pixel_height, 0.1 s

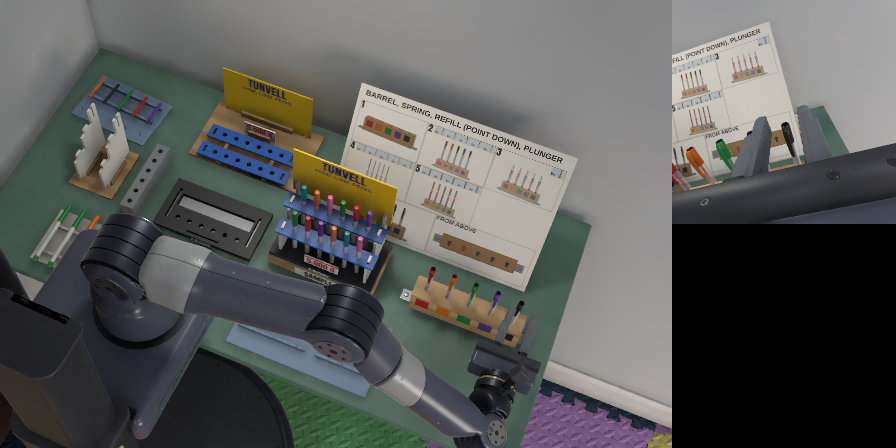R 383 1526 711, 39 1 92, 92 0 -39, 28. Base. Camera 1689, 3 86 51, 100 -4 0

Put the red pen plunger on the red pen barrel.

R510309175493491502496 B500500500
